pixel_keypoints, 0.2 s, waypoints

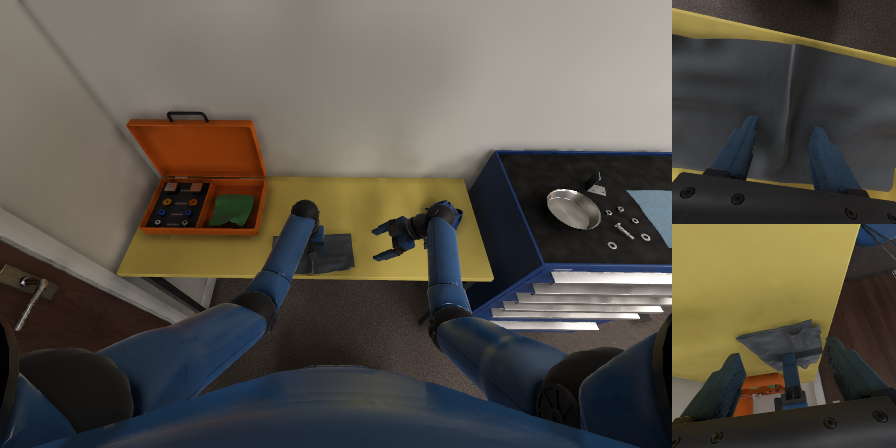R 136 67 911, -68 38 63, -2 84 -54, 86. L -85 88 969, 0 54 84, -100 0 0, 54. Base. Head 0 57. Camera 887, 0 -54 -84

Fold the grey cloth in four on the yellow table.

R571509500 L472510500462536500487536500 B500500500
